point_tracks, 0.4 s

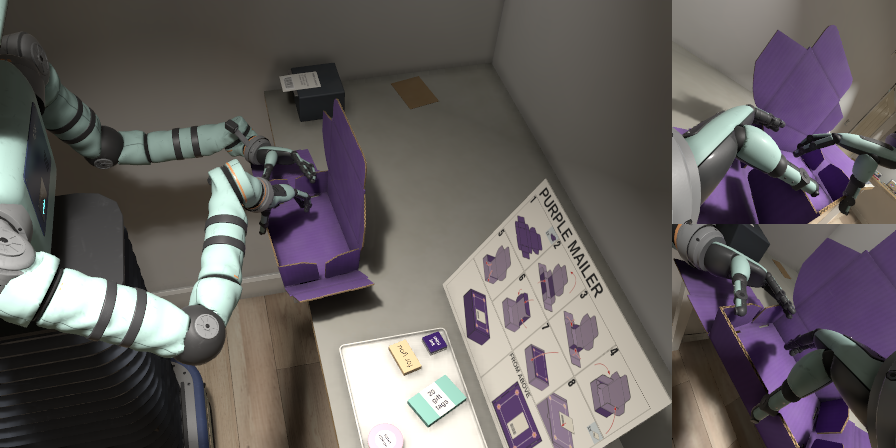R -105 -12 1406, 4 63 77, 79 -49 36, 81, tips 12 -11 103, 18 89 104, 3 90 105. L -100 -90 1450, 16 75 -65, -98 18 -4, 81, tips 15 10 104, 18 -86 105, 4 -90 105. Base. Camera 1956, 0 -66 -75
0: (276.0, 175.8, 1.313)
1: (261.6, 229.3, 1.388)
2: (302.9, 204.7, 1.424)
3: (0.012, -0.011, 0.103)
4: (0.018, 0.089, 0.104)
5: (0.003, 0.090, 0.105)
10: (280.1, 140.4, 1.527)
11: (262.4, 183.7, 1.448)
12: (310.5, 175.2, 1.452)
13: (0.015, 0.010, 0.104)
14: (0.018, -0.086, 0.105)
15: (0.004, -0.090, 0.105)
base: (0.000, 0.000, 0.000)

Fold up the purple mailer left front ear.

0: (274.0, 176.7, 1.313)
1: (259.8, 230.1, 1.388)
2: (301.0, 205.5, 1.424)
3: (0.012, -0.009, 0.104)
4: (0.018, 0.090, 0.104)
5: (0.004, 0.090, 0.105)
10: (282.0, 141.9, 1.531)
11: (264.7, 184.7, 1.450)
12: (312.5, 176.2, 1.455)
13: (0.010, 0.011, 0.103)
14: (0.018, -0.089, 0.104)
15: (-0.001, -0.091, 0.105)
